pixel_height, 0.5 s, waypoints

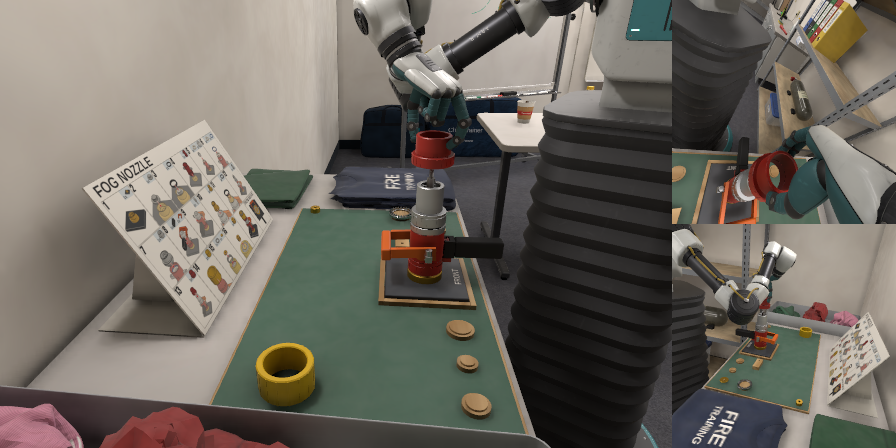R 163 192 761, 0 100 0, 81 0 -59, 53, tips 15 12 124, 24 80 125, 6 80 125, -10 43 56, -22 42 51. Base. Camera 490, -1 42 91, 100 2 0

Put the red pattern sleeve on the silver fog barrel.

R432154268499500500486t501522496i499488498m500489498r500500500l500500500 B500500500
